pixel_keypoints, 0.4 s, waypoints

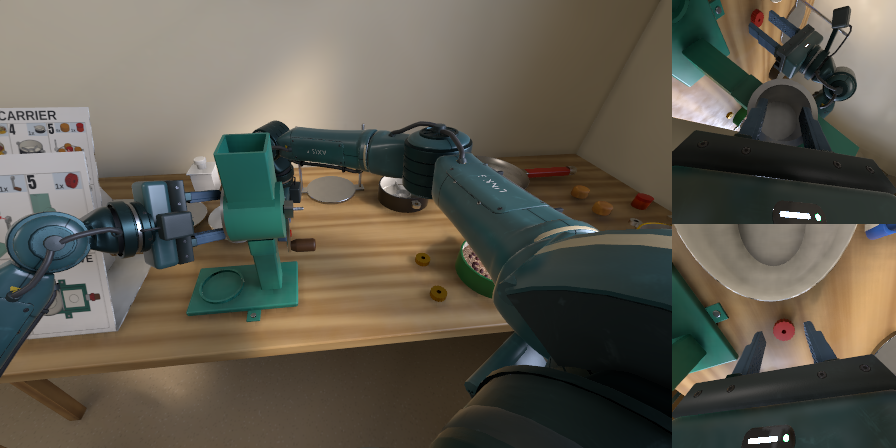R -120 7 683, 0 77 63, 0 -63 77, 54. L -167 -18 466, 65 -17 74, -5 -98 -19, 45. Base. Head -36 39. Camera 466, 0 -78 -63

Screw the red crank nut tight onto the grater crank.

R442446516446527515451495514 L309502499391448498396514500 B500500500
